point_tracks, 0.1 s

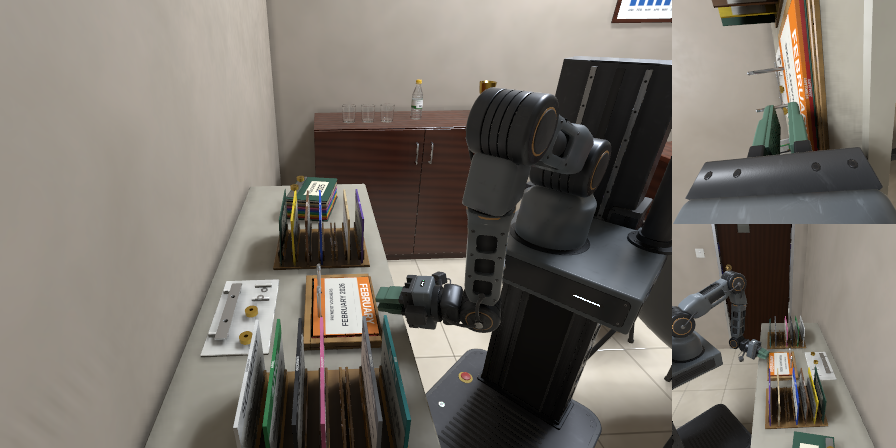R 101 156 803, -89 1 45, 25 85 47, 14. Base. Camera 569, -1 -89 -46
0: (442.5, 302.8, 0.749)
1: (382.0, 292.0, 0.796)
2: (385.1, 304.4, 0.811)
base: (0.000, 0.000, 0.000)

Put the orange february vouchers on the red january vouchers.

0: (431.7, 276.7, 0.738)
1: (371.7, 270.4, 0.792)
2: (378.4, 285.4, 0.811)
